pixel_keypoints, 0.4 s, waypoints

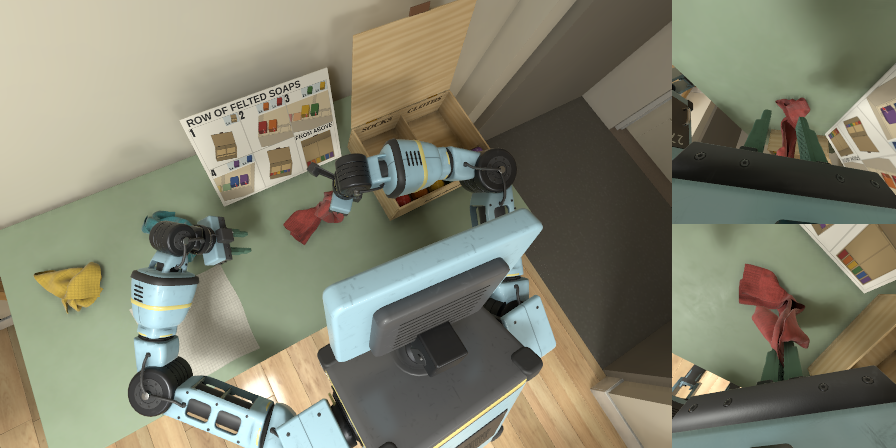R 4 -61 926, -16 21 97, 21 -95 24, 3. L -245 49 917, 50 9 86, -27 -93 26, 36. Base. Camera 1868, 10 -30 -95

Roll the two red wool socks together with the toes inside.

R505459485501473494502456488 L371524500406513500410542500 B500500500
